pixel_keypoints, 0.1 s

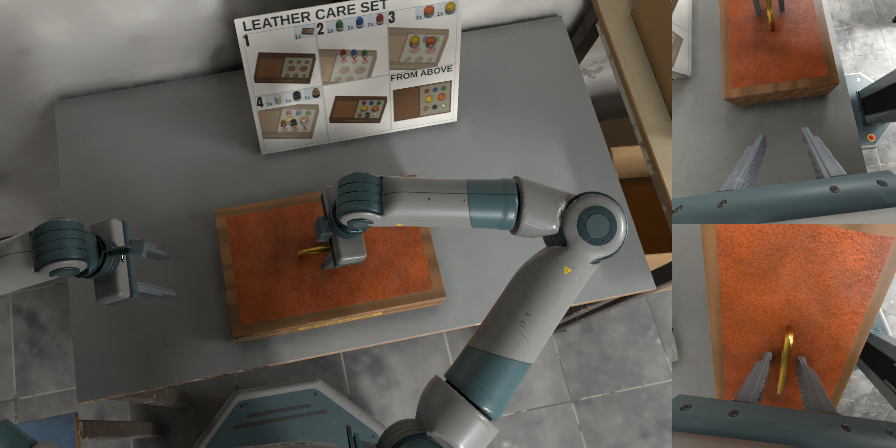R -18 50 1213, -21 33 92, 19 94 -29, 42. L -308 90 1166, 32 22 92, 20 94 -29, 60. Base. Camera 1264, 1 -30 -95

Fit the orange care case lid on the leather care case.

R505499470487505474494558472 L286558500 B500500500
